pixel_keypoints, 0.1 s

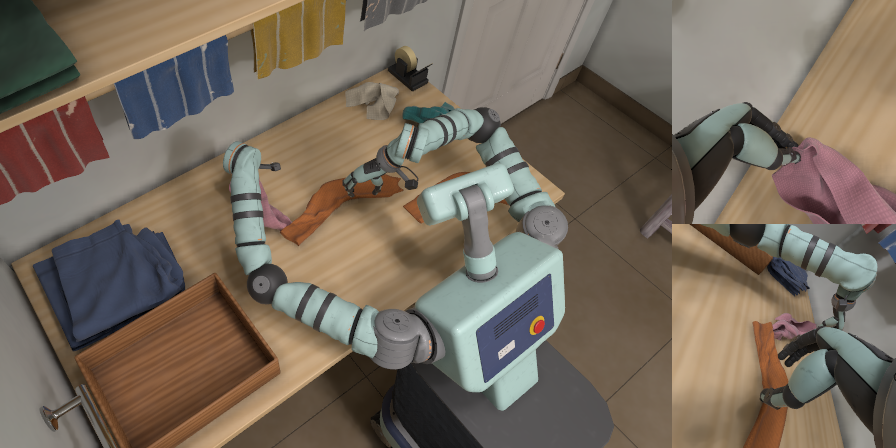R 68 -79 1389, -2 49 87, -100 2 -3, 43, tips 12 11 104, 18 68 105, 3 67 105. L -239 -133 1490, -3 53 85, 32 81 -50, 0, tips 13 -30 105, 18 -41 105, 3 -39 106. Base. Camera 2052, 2 -56 -83

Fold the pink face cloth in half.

R528412496539451500511453498t500500500i500500500m500500500 L406372478413421480411412480t505462479i497523486m502513492 B500500500
